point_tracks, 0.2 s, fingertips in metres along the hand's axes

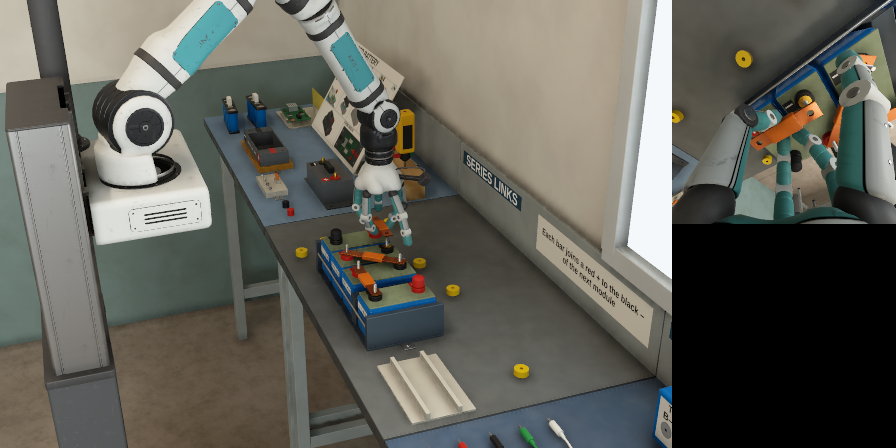R 94 2 1973, 3 90 43, -95 16 -26, 21, tips 0 -19 147, 90 -29 145, 11 15 146, -11 15 146, -89 -29 145. Base. Camera 1858, -3 -90 -44
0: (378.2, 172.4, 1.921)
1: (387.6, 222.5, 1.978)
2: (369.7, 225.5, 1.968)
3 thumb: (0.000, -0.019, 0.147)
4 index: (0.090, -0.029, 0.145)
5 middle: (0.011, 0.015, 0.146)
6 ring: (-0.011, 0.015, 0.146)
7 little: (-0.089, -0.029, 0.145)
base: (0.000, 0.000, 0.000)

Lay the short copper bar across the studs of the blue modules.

0: (378.2, 172.3, 1.921)
1: (384.4, 222.9, 1.977)
2: (372.9, 224.8, 1.970)
3 thumb: (0.000, -0.006, 0.139)
4 index: (0.089, -0.029, 0.145)
5 middle: (0.007, 0.004, 0.141)
6 ring: (-0.008, 0.004, 0.141)
